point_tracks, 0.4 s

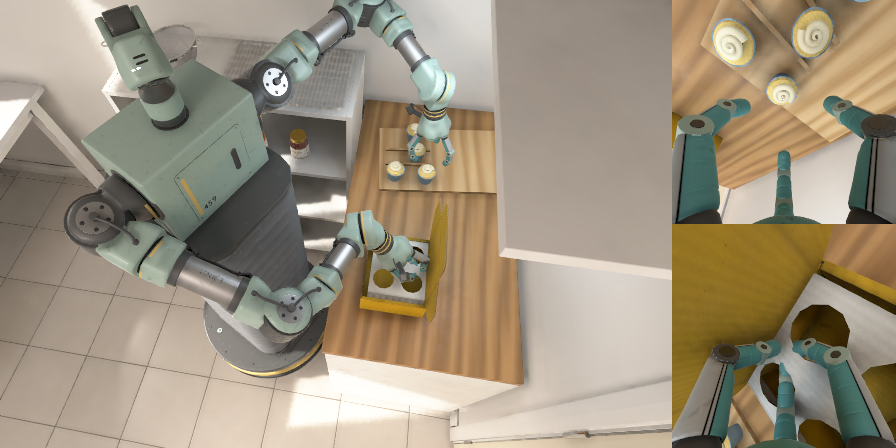R 219 121 1079, 67 47 57, -72 22 66, 8, tips 0 -12 142, 10 8 144, -8 8 144. L 285 -210 1201, 15 56 81, 34 -80 49, 89, tips 0 58 147, 44 -25 147, -43 -25 147. Base. Camera 1099, -2 -49 -87
0: (390.5, 249.1, 1.010)
1: (422.0, 267.7, 1.070)
2: (412.9, 269.3, 1.089)
3: (0.000, -0.012, 0.142)
4: (0.010, 0.008, 0.144)
5: (-0.008, 0.008, 0.144)
10: (433.2, 121.0, 1.103)
11: (435.5, 139.1, 1.228)
12: (427.0, 165.7, 1.174)
13: (0.000, 0.058, 0.147)
14: (0.044, -0.025, 0.147)
15: (-0.043, -0.025, 0.147)
base: (0.000, 0.000, 0.000)

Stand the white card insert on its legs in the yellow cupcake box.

0: (388.2, 258.1, 1.059)
1: (417.2, 275.5, 1.121)
2: (411.0, 276.5, 1.134)
3: (0.000, -0.008, 0.140)
4: (0.006, 0.003, 0.141)
5: (-0.004, 0.001, 0.140)
10: (433.1, 121.0, 1.103)
11: (434.7, 141.5, 1.223)
12: (427.9, 163.0, 1.179)
13: (0.000, 0.044, 0.147)
14: (0.036, -0.021, 0.147)
15: (-0.035, -0.021, 0.147)
